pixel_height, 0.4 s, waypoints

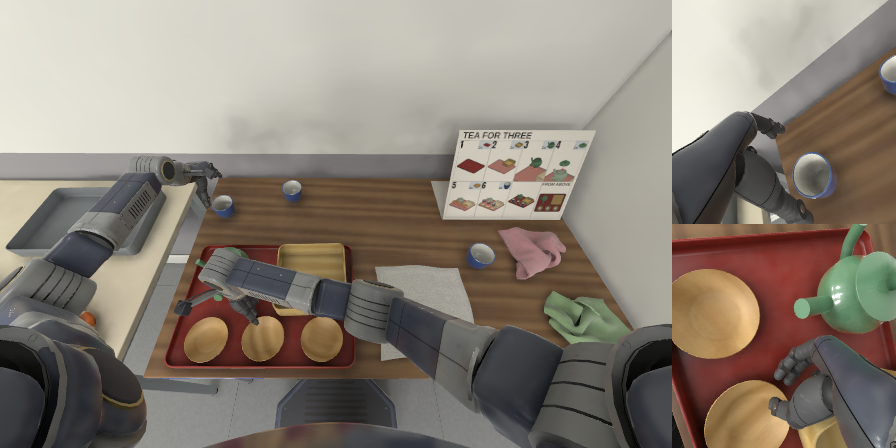R -221 695 188, 35 83 -44, -51 56 65, 22, tips 15 29 124, 23 65 125, 6 66 126, -10 40 66, -21 39 59. L -391 590 555, 0 100 8, -1 8 -100, 96, tips 15 12 123, 24 -105 125, 6 -106 125, -10 -40 66, -21 -39 60. Base. Head 0 54. Camera 732, 0 82 58, 100 0 0

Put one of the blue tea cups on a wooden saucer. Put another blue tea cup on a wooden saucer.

R245308101500500500499t500499500i500500500m500500500r500500500l501500500 L211188142500500500500t500499500i500499500m500501500r500500499l500500500 B500500500
